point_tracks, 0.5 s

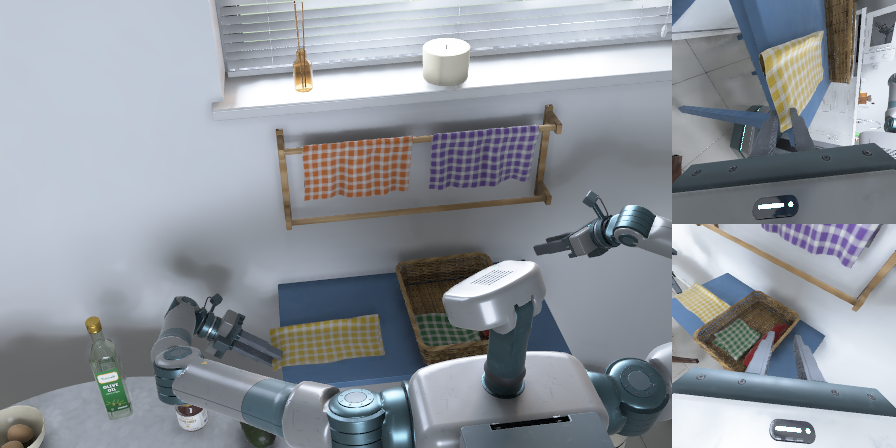R 500 52 1765, -46 18 87, 78 -37 50, 35. L -155 340 1881, 87 46 19, 48 -67 -56, 24. Base. Camera 1364, -5 -81 -58
0: (582.9, 236.5, 1.661)
1: (537.5, 249.6, 1.751)
2: (552.4, 240.6, 1.779)
10: (231.5, 336.7, 1.859)
11: (277.6, 352.0, 1.869)
12: (270.2, 361.9, 1.894)
base: (0.000, 0.000, 0.000)

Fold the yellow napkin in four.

0: (602.6, 219.7, 1.712)
1: (550.0, 222.2, 1.782)
2: (561.0, 212.3, 1.815)
10: (233.2, 334.1, 1.851)
11: (277.9, 351.3, 1.867)
12: (273.6, 357.1, 1.882)
